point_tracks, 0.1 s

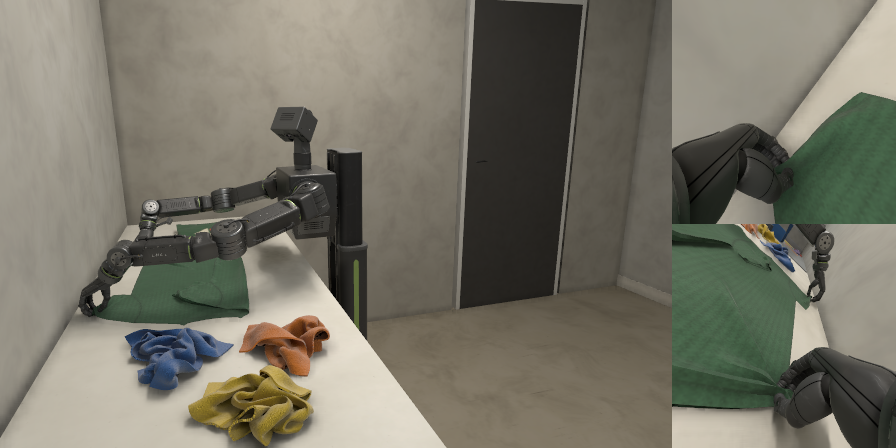R -736 137 1832, 2 97 24, -1 24 -97, 4, tips 14 37 100, 18 52 103, 3 55 104, -10 56 103, -23 58 92. L -690 253 1360, 1 97 24, 100 0 -3, 2, tips 14 -39 99, 18 -52 103, 3 -55 103, -11 -56 102, -23 -58 92. Base. Camera 1372, -2 -97 -24
0: (144.2, 228.2, 1.803)
1: (149.0, 256.8, 1.844)
2: (146.6, 258.7, 1.821)
3: (0.014, 0.037, 0.100)
4: (0.018, 0.052, 0.103)
5: (0.003, 0.055, 0.104)
6: (-0.010, 0.056, 0.103)
7: (-0.023, 0.058, 0.092)
10: (92.9, 270.7, 1.331)
11: (102.3, 309.6, 1.359)
12: (94.9, 309.6, 1.360)
13: (0.014, -0.039, 0.099)
14: (0.018, -0.052, 0.103)
15: (0.003, -0.055, 0.103)
16: (-0.011, -0.056, 0.102)
17: (-0.023, -0.058, 0.092)
base: (0.000, 0.000, 0.000)

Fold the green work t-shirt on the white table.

0: (144.1, 228.8, 1.801)
1: (148.7, 257.6, 1.840)
2: (146.7, 259.2, 1.821)
3: (0.018, 0.060, 0.086)
4: (0.017, 0.036, 0.097)
5: (0.003, 0.046, 0.101)
6: (-0.010, 0.052, 0.103)
7: (-0.023, 0.054, 0.092)
10: (94.0, 271.4, 1.331)
11: (103.2, 310.3, 1.359)
12: (96.4, 310.3, 1.360)
13: (0.017, -0.060, 0.086)
14: (0.017, -0.036, 0.097)
15: (0.003, -0.047, 0.101)
16: (-0.011, -0.052, 0.102)
17: (-0.023, -0.054, 0.092)
